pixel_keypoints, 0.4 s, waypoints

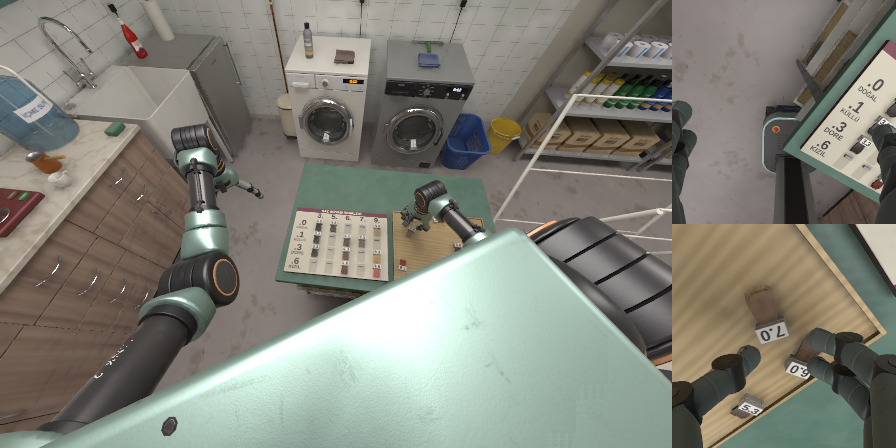R 306 -4 887, 10 35 93, -67 -66 33, 34, tips 0 -26 145, 12 25 147, -12 25 147. L -313 -66 704, 0 50 87, 91 -35 20, 126, tips 0 75 145, 12 -74 147, -12 -74 147. Base. Head -24 60. Camera 830, 0 -50 -87

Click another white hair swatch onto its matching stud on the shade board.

R586479502585506500572489504t500499500i500500500m500499500 L383428500423456500376479501 B500499500
